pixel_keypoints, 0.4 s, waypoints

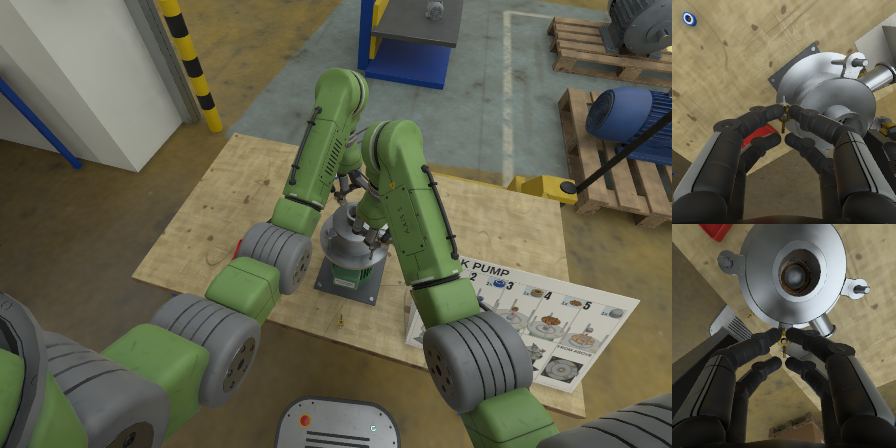R 86 24 690, 0 56 83, 76 -54 36, 3, tips 19 -10 146, 18 10 147, -18 9 146, -18 -11 147. L 12 -88 765, 1 56 83, 58 67 -46, 3, tips 18 12 147, 18 -8 146, -18 -10 146, -18 9 146. Base. Head 6 56. Camera 1638, 0 -56 -83

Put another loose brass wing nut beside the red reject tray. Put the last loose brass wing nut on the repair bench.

R545464499529513507547516490t500493501i500508500m500508501r500494500 L504388499503452492505435506t500506500i500491501m500494500r500508501 B500500500
